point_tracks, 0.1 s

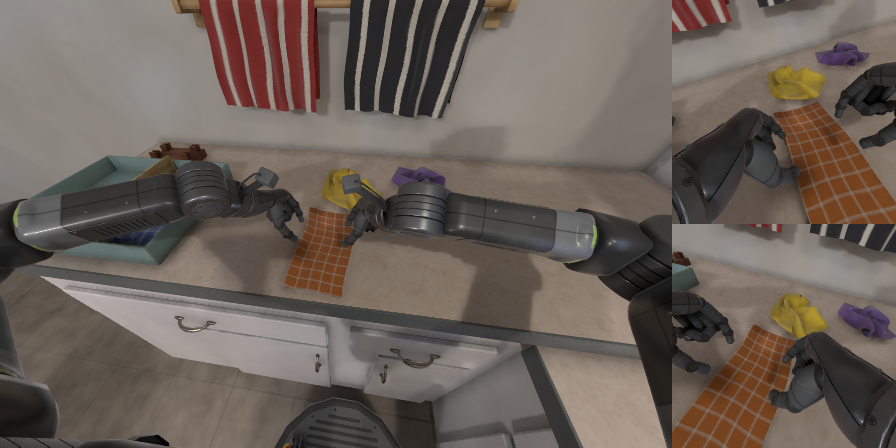R 28 18 521, -48 59 65, 14 -68 72, 31, tips 15 15 124, 15 79 125, 6 43 74, -10 40 66, -22 39 60. L -94 6 534, 44 69 58, -14 69 -71, 32, tips 15 -14 124, 15 -79 126, 6 -43 74, -10 -41 66, -22 -39 60. Base. Head 8 42. Camera 431, 0 -72 -69
0: (377.9, 196.6, 0.442)
1: (345.7, 239.0, 0.502)
2: (347.9, 223.3, 0.539)
3: (0.015, 0.015, 0.124)
4: (0.015, 0.079, 0.125)
5: (0.006, 0.043, 0.074)
6: (-0.010, 0.040, 0.066)
7: (-0.022, 0.039, 0.060)
10: (264.4, 186.3, 0.465)
11: (292.7, 233.6, 0.515)
12: (298.5, 218.4, 0.552)
13: (0.015, -0.014, 0.124)
14: (0.015, -0.079, 0.126)
15: (0.006, -0.043, 0.074)
16: (-0.010, -0.041, 0.066)
17: (-0.022, -0.039, 0.060)
base: (0.000, 0.000, 0.000)
head: (0.139, 0.732)

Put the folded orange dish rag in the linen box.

0: (376.1, 200.7, 0.445)
1: (344.2, 242.0, 0.506)
2: (346.9, 226.3, 0.543)
6: (-0.010, 0.041, 0.065)
7: (-0.021, 0.039, 0.059)
10: (266.4, 189.1, 0.470)
11: (293.9, 235.9, 0.520)
12: (300.0, 220.8, 0.557)
